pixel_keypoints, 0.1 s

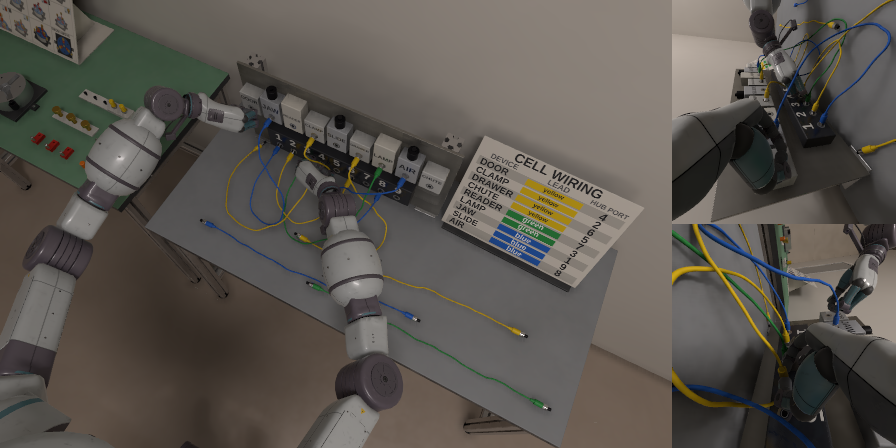R -46 -178 1405, 27 -43 86, -86 -52 1, 0, tips 25 44 133, 31 72 135, 9 56 78. L -254 -321 1326, 35 -38 86, -90 -40 19, 0, tips 24 -49 133, 28 -66 135, 9 -54 85. Base. Camera 1279, 0 -42 -91

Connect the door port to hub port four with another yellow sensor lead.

R473428504487410504484407504t501516493i499485492m500500500 L389344502409331502415335502t500499499i500502499m500500500 B500500500
